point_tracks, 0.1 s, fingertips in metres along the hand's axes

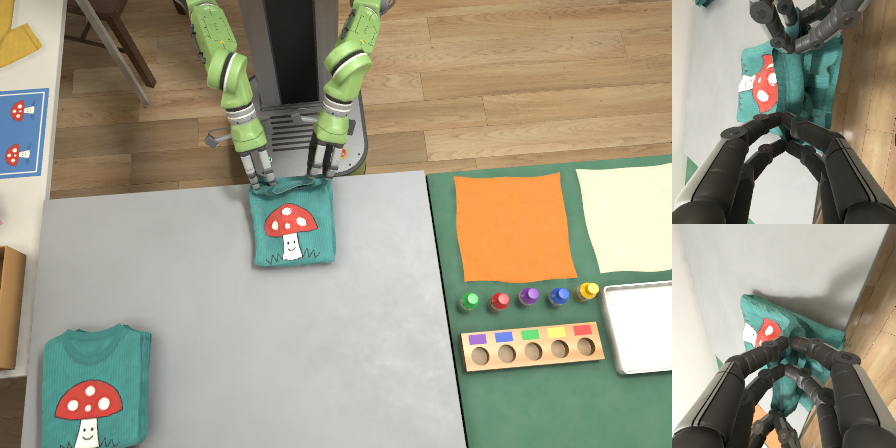R -162 -95 1187, 21 83 52, -21 -48 85, 0, tips 18 -1 147, 18 15 146, -18 6 147, -18 -4 147. L -38 -115 1188, -25 80 54, -17 -59 79, 0, tips 19 2 146, 18 -7 148, -18 -3 147, -18 9 146. Base. Camera 1179, 0 -32 -95
0: (246.4, 131.2, 1.125)
1: (262.9, 182.3, 1.179)
2: (262.1, 178.6, 1.196)
3 thumb: (0.018, -0.001, 0.147)
4 index: (0.018, 0.015, 0.146)
5 middle: (-0.018, 0.006, 0.147)
6 ring: (-0.018, -0.004, 0.147)
10: (331.0, 122.9, 1.123)
11: (317.3, 169.2, 1.196)
12: (318.6, 173.8, 1.180)
13 thumb: (0.019, 0.002, 0.146)
14 index: (0.018, -0.007, 0.148)
15 middle: (-0.018, -0.003, 0.147)
16 ring: (-0.018, 0.009, 0.146)
base: (0.000, 0.000, 0.000)

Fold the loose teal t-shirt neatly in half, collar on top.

0: (246.3, 130.7, 1.133)
1: (263.2, 181.6, 1.186)
2: (261.9, 178.1, 1.203)
3 thumb: (0.018, 0.015, 0.138)
4 index: (0.018, -0.007, 0.137)
5 middle: (-0.018, -0.018, 0.134)
6 ring: (-0.018, 0.020, 0.133)
10: (331.3, 122.6, 1.131)
11: (317.4, 168.7, 1.204)
12: (318.6, 173.2, 1.188)
13 thumb: (0.019, -0.029, 0.124)
14 index: (0.018, 0.039, 0.112)
15 middle: (-0.018, 0.040, 0.111)
16 ring: (-0.018, -0.032, 0.116)
